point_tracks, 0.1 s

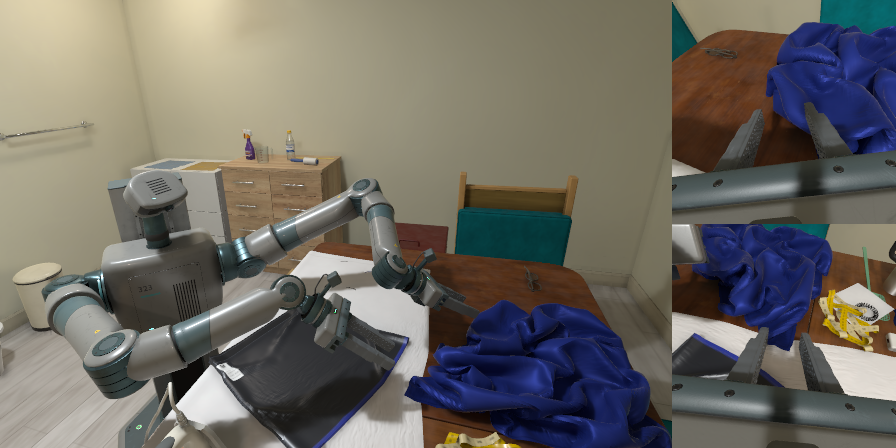R 113 284 834, 84 54 11, -14 40 -91, 45. L 352 220 1028, 85 40 34, 20 35 -91, 59. Camera 1446, -4 -93 -36
0: (340.8, 324.9, 0.821)
1: (386.8, 342.7, 0.863)
2: (386.3, 363.8, 0.804)
10: (431.6, 289.3, 0.988)
11: (473.3, 313.0, 0.992)
12: (458.4, 296.9, 1.065)

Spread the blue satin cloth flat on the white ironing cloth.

0: (347.3, 332.0, 0.829)
1: (392.0, 349.1, 0.874)
2: (392.9, 369.9, 0.814)
10: (436.2, 289.7, 0.996)
11: (477.3, 312.7, 1.003)
12: (461.6, 296.8, 1.075)
